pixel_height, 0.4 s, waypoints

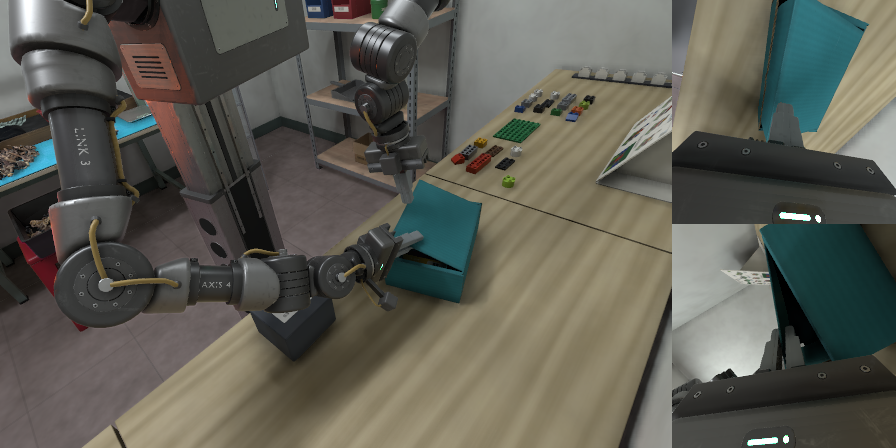R 97 480 526, 80 20 57, -30 95 8, 7. L 95 427 602, 20 97 -9, 88 -22 -42, 0. Base. Camera 596, -8 62 78, 99 12 0

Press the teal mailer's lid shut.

R412241111499499499522 L421208140502500505500 B500500500
